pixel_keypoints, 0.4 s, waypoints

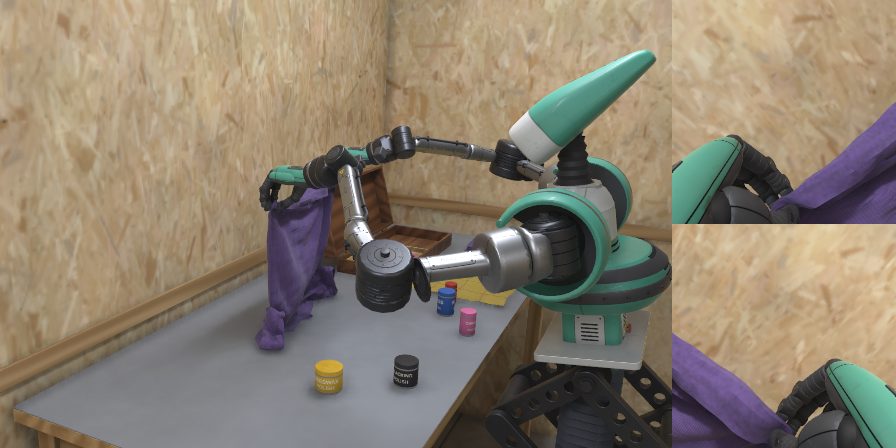R -19 -97 1763, -47 79 38, -82 -56 14, 0, tips 15 44 122, 19 59 126, 4 57 125, -12 52 122, -28 54 109. L -130 -39 1546, -41 76 50, 71 61 -35, 0, tips 16 -44 122, 20 -60 125, 3 -57 125, -12 -53 121, -28 -54 109. Base. Camera 690, 2 -96 -26

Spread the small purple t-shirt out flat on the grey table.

R507356500484415501477407500t504525486i501482493m500491495r500501500l500500500 L449374501431443501425435501t503475487i500519493m501508496r500499501l500499500 B500500500
